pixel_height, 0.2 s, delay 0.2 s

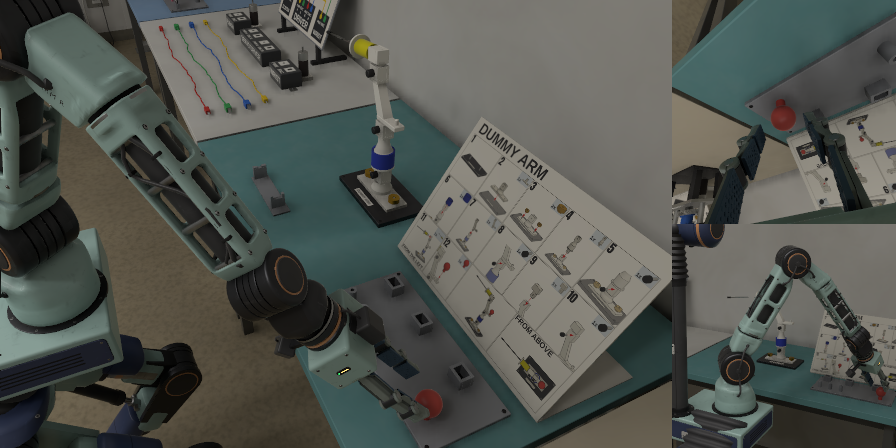R 102 633 410, 63 78 5, -8 0 100, 56. Base. Camera 716, 0 64 77, 100 0 0

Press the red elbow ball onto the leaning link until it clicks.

R410389079500500500500 B500500500
